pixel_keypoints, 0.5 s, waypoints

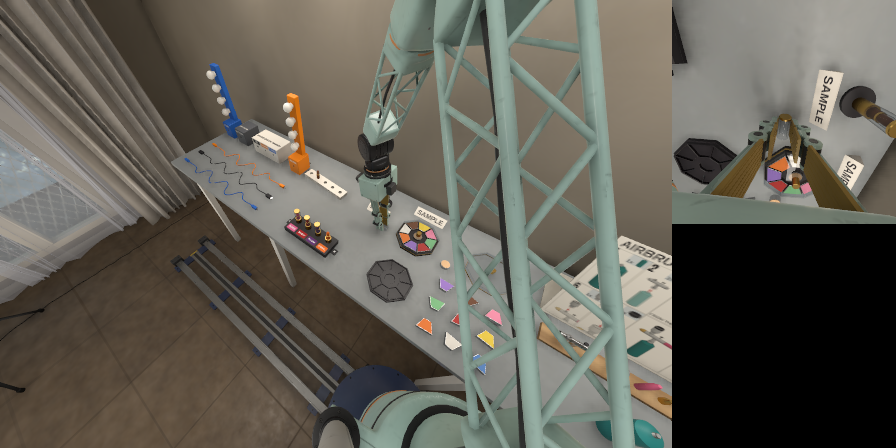R 187 -6 913, 20 71 68, 65 -61 44, 23. Base. Camera 767, 0 -59 -81

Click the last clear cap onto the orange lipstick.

R538452462530495448530492446 B500500500
